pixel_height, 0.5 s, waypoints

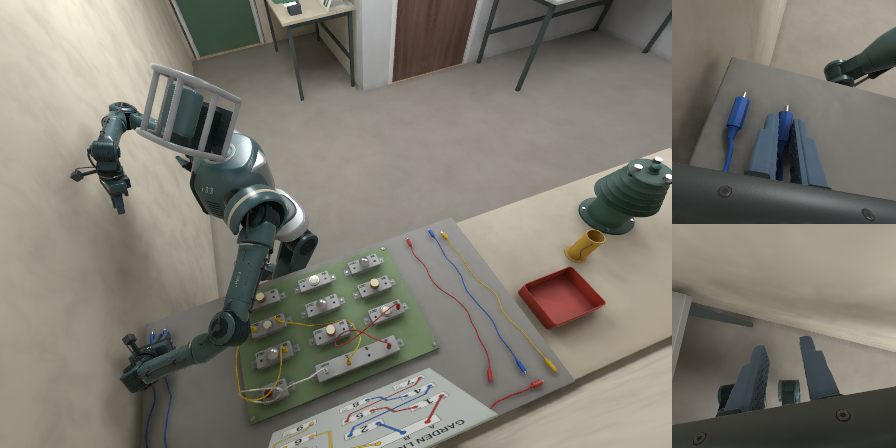R -812 729 654, -30 91 -30, -71 0 70, 30. L -672 989 293, -26 66 71, 94 0 35, 12. Base. Camera 1005, -7 80 59, 100 9 0

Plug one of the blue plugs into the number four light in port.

R118207276 L151323090473516530488 B500500500
